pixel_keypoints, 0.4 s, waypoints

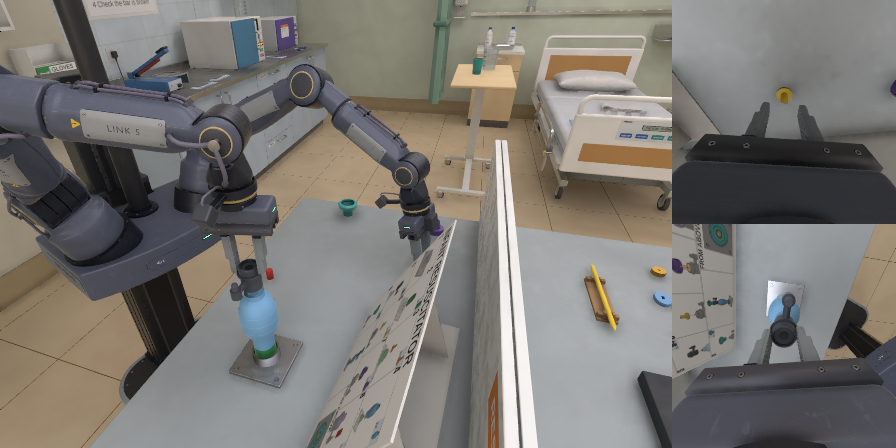R -146 68 630, 4 85 52, -99 -3 11, 35. L 215 76 942, 21 88 42, 56 -46 69, 41. Base. Camera 625, -3 -85 -53

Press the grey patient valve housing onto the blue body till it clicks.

R401470505419564508407563502 L579480500 B500500500
